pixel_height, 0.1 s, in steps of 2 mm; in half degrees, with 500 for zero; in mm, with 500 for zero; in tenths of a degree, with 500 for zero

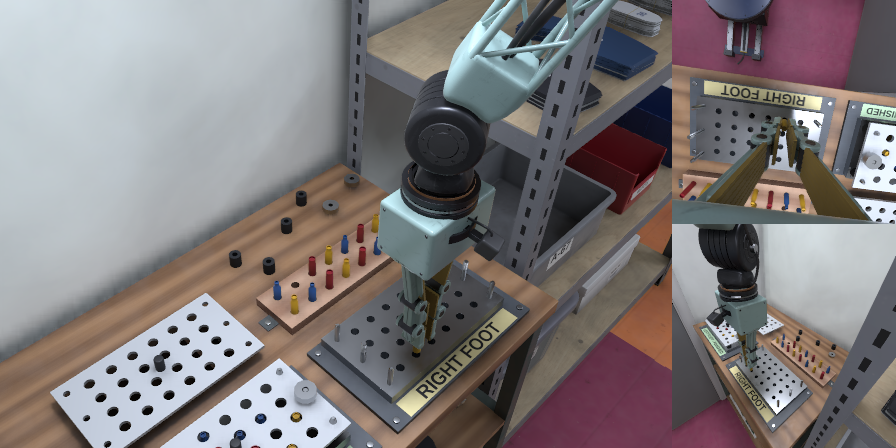R 126 754 614, 0 100 0, -71 0 -70, 10. Base. Camera 1688, 1 68 74, 100 -1 0

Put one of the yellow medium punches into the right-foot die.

R418328464500500500497 B500500500
